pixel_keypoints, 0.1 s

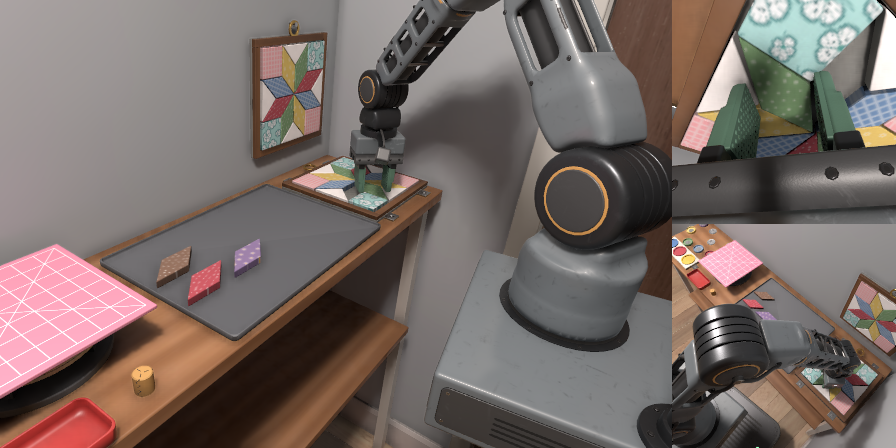R 75 -82 965, -6 88 46, -98 4 -20, 45. Camera 409, 7 -88 -47

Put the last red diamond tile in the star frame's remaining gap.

hold
